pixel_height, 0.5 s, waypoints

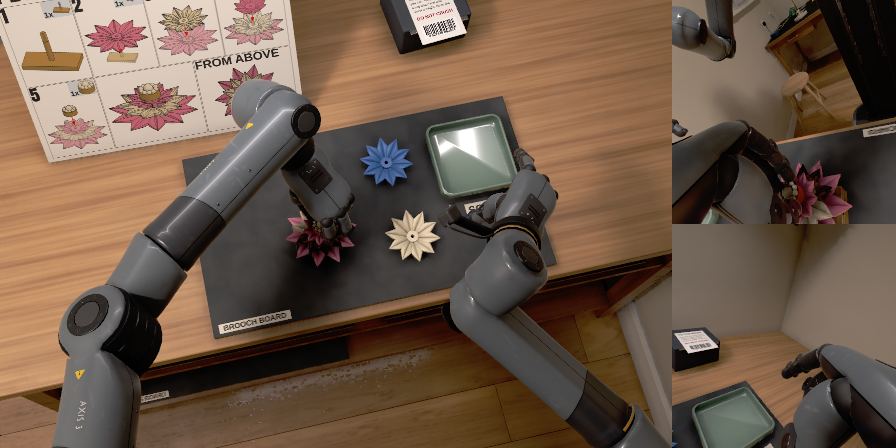R 239 1103 442, -17 89 41, 69 -19 70, 71, tips 17 -13 122, 29 105 124, 6 44 75, -13 40 67. L -10 1195 427, 4 100 -3, -72 5 69, 16, tips 17 -31 123, 25 -64 124, 6 -63 124, -13 -40 62. Camera 1280, 1 94 33, 100 -1 0

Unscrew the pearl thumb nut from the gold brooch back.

R497189177500500500499t500500500i500500500m500499500r500500500 L319221084500401500484t502488497i500506499m500504499r500499495
